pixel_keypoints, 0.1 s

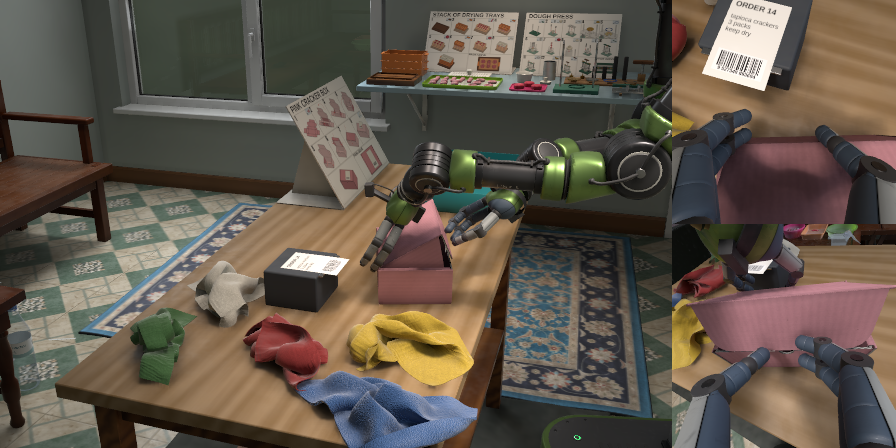R 244 22 1519, -80 58 14, -6 -31 95, 29, tips 0 -24 146, 12 21 146, -12 23 147. L 74 59 1496, -48 81 34, 14 -32 94, 70, tips 0 44 145, 12 -43 147, -12 -43 146. Base. Camera 1466, -2 -93 -37

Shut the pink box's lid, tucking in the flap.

R665464501620523499614509503t500500500i500507502m500500500 L573475502540532502536557498t500503501i500500500m500503500 B500500500
